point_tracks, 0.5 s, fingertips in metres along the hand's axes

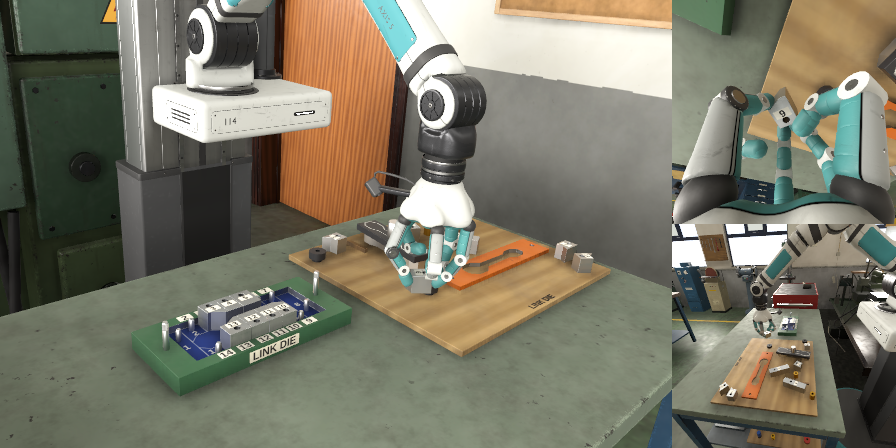R 136 76 886, -6 93 37, 98 -2 20, 22, tips 0 -31 147, 26 -8 108, 8 12 146, -6 9 147, -25 -9 108. Base. Camera 457, 6 -93 -36
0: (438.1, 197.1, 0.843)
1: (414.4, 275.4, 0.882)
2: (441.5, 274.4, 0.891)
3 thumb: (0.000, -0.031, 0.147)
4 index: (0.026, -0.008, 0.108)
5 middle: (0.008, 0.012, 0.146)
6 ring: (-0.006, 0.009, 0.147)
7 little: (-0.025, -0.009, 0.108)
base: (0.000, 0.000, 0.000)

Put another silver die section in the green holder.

0: (400.3, 173.4, 0.827)
1: (384.6, 250.9, 0.879)
2: (399.5, 256.8, 0.863)
3 thumb: (0.000, -0.020, 0.143)
4 index: (0.026, -0.008, 0.109)
5 middle: (0.005, 0.006, 0.142)
6 ring: (-0.005, 0.001, 0.143)
